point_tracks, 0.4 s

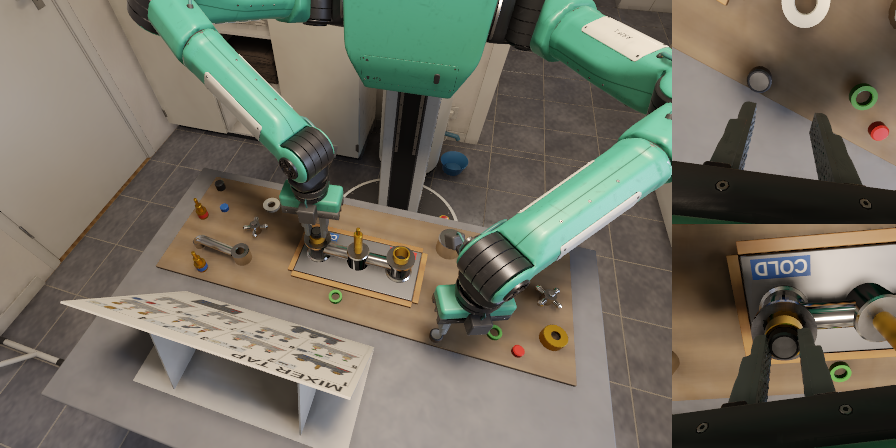R -41 12 777, 4 60 80, 98 14 -15, 23. L 216 179 659, 5 59 81, 100 -7 -1, 45. Base. Camera 730, -4 -59 -80
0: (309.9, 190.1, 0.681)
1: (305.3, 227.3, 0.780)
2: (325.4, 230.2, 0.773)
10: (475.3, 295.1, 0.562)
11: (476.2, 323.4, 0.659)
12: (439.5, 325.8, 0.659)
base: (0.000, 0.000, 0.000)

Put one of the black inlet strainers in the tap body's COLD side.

0: (309.9, 190.0, 0.681)
1: (310.6, 228.0, 0.778)
2: (319.9, 229.4, 0.775)
10: (461.7, 298.0, 0.578)
11: (464.1, 325.3, 0.675)
12: (428.3, 327.6, 0.675)
